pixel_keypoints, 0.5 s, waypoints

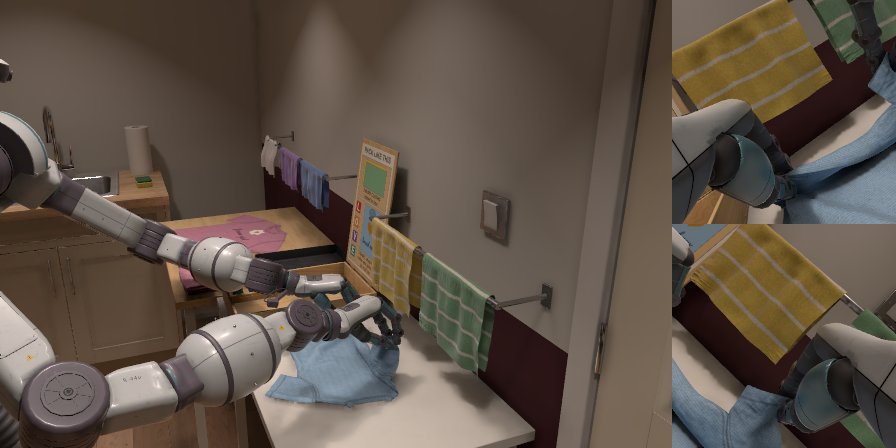R 116 260 1278, 60 66 45, 60 -74 28, 0, tips 16 51 153, 27 64 155, 6 67 155. L 39 244 1483, 57 76 29, -81 57 11, 0, tips 21 -49 154, 29 -67 156, 6 -63 154. Base. Camera 1543, -1 -95 -31

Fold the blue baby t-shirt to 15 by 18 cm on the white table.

R505634500534686500539677500t510531487i501478490m501488494 L487588500511641500517635500t504467486i500524490m501509495 B500500500
